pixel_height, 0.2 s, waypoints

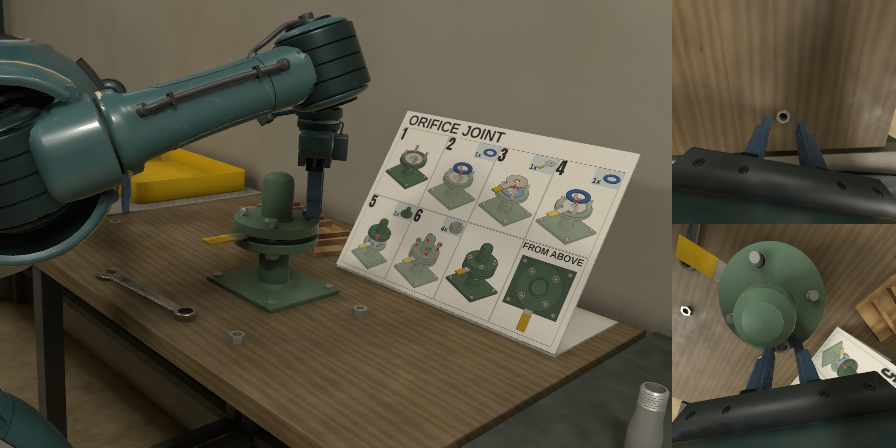R -12 277 1044, 2 100 0, 5 0 100, 27. L -397 374 1308, 4 100 -7, -87 0 -48, 34. Base. Camera 412, 2 28 96, 100 -8 0

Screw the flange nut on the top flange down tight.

R313206135499442500500 L112205038 B500500500
